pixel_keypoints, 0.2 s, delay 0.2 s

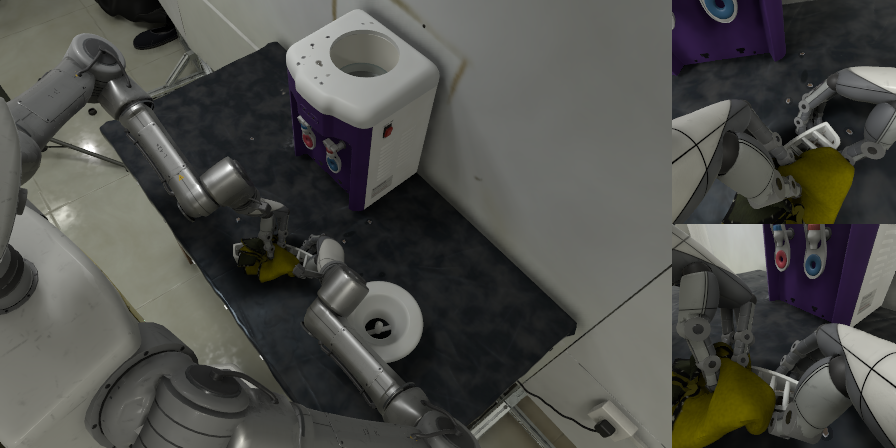R -75 85 1189, -55 27 79, 31 -81 50, 41, tips 14 21 134, 25 80 135, 6 77 135, -12 73 131. L -135 56 1176, 4 89 45, -53 41 -75, 8, tips 15 -29 136, 25 -52 135, 9 -54 137, -11 -46 129. Base. Camera 1088, 1 -52 -85

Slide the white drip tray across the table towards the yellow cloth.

R495535500463566503470541497t501519496i499490498m500494498r500498499 L411462509415535511420529506t506454481i494519490m496513493r500499501 B500500500
